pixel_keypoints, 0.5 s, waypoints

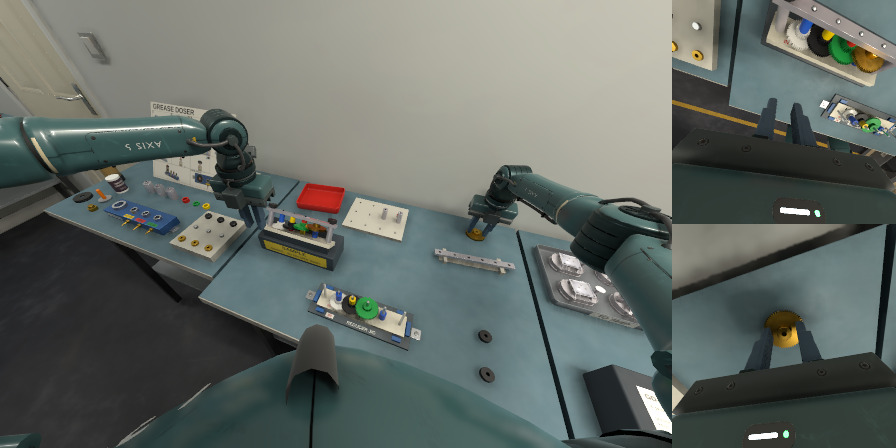R 458 21 724, 4 66 75, 91 28 -30, 33. L -187 -3 519, 0 72 70, 97 16 -17, 21. Base. Camera 542, 0 -72 -70

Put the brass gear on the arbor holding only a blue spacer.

R658468502636506495643510509 L404430500 B500500500
